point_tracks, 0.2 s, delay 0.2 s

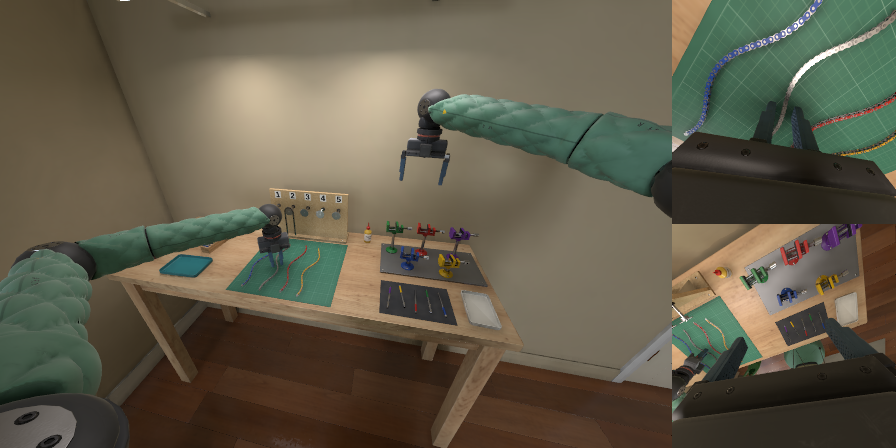R 276 -148 735, 0 88 48, 92 18 -34, 110. L -237 154 905, 1 88 48, 93 -18 32, 23. Camera 590, 0 -87 -49
0: (426.8, 138.9, 0.677)
1: (399.3, 175.5, 0.757)
2: (441.2, 180.2, 0.713)
10: (271.9, 236.1, 0.847)
11: (281.5, 260.3, 0.912)
12: (270.5, 262.8, 0.898)

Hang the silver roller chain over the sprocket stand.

0: (426.7, 138.9, 0.678)
1: (399.3, 175.5, 0.757)
2: (441.1, 180.2, 0.714)
10: (271.8, 236.1, 0.847)
11: (278.6, 260.9, 0.908)
12: (273.4, 262.1, 0.902)
